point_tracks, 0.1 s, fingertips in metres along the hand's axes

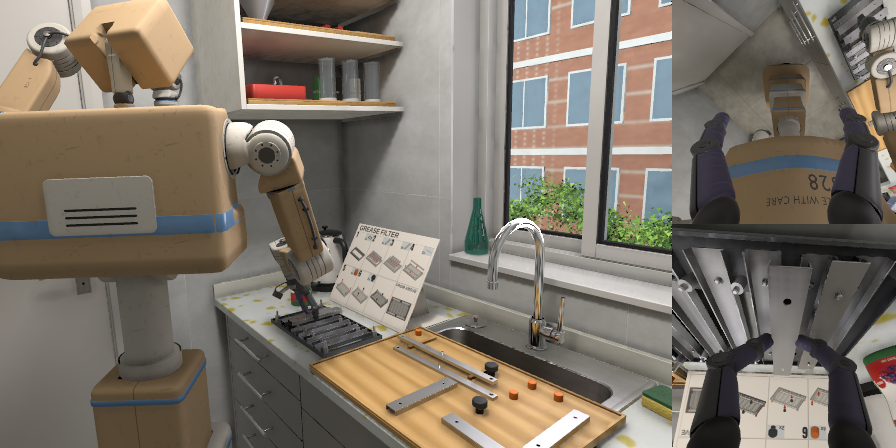R -75 279 1393, 33 87 36, -56 -12 82, 23, tips 0 -20 145, 0 20 146. L -426 -138 1174, 4 98 17, 100 -4 -1, 126, tips 0 75 146, 0 -74 147. Base. Camera 552, -4 -98 -17
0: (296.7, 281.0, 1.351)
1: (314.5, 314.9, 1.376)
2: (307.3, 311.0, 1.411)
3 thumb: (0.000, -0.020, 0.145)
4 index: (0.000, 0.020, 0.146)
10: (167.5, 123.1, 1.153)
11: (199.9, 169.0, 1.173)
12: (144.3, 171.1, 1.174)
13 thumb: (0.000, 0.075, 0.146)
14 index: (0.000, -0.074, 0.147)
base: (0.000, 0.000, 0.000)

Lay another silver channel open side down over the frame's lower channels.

0: (296.8, 282.8, 1.352)
1: (313.2, 316.0, 1.383)
2: (308.4, 313.3, 1.406)
3 thumb: (0.000, 0.004, 0.134)
4 index: (0.000, -0.014, 0.129)
10: (167.5, 123.1, 1.153)
11: (200.0, 169.0, 1.173)
12: (144.4, 171.1, 1.174)
